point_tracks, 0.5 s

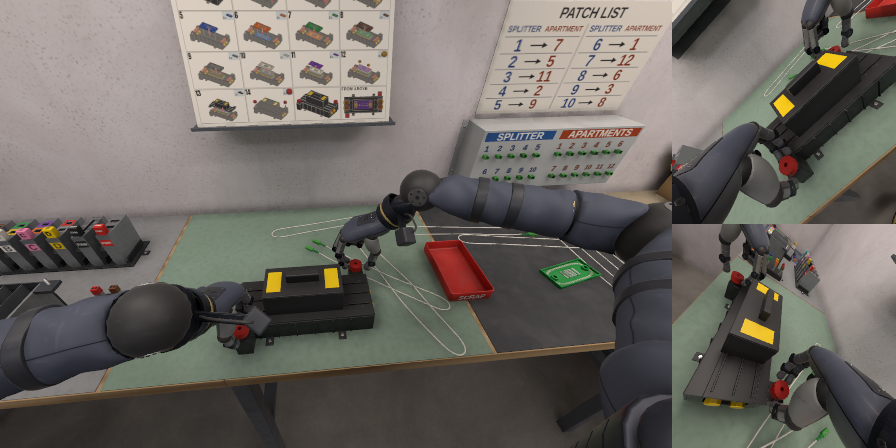R 46 88 609, 1 78 62, -97 -14 19, 32, tips 15 23 124, 24 71 125, 6 70 125, -10 40 66, -22 39 60. L -172 187 485, -1 79 62, -4 62 -78, 33, tips 15 -23 124, 24 -70 125, 6 -71 125, -10 -40 66, -21 -39 59. Base. Head -20 39. Camera 519, 0 -78 -62
0: (357.9, 220.0, 0.534)
1: (367.0, 264.3, 0.604)
2: (344.0, 260.4, 0.614)
3: (0.015, 0.023, 0.124)
4: (0.024, 0.071, 0.125)
5: (0.006, 0.070, 0.125)
6: (-0.010, 0.040, 0.066)
7: (-0.022, 0.039, 0.060)
10: (221.0, 284.5, 0.410)
11: (232.9, 342.4, 0.464)
12: (242.5, 315.0, 0.505)
13: (0.015, -0.023, 0.124)
14: (0.024, -0.070, 0.125)
15: (0.006, -0.071, 0.125)
16: (-0.010, -0.040, 0.066)
17: (-0.021, -0.039, 0.059)
base: (0.000, 0.000, 0.000)
head: (-0.357, 0.675)

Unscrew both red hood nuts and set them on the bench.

0: (357.8, 220.2, 0.534)
1: (361.9, 270.2, 0.591)
2: (348.4, 255.3, 0.627)
3: (0.016, 0.023, 0.124)
7: (-0.021, 0.039, 0.060)
10: (220.5, 284.7, 0.411)
11: (224.0, 337.3, 0.472)
12: (251.5, 318.9, 0.500)
14: (0.024, -0.069, 0.125)
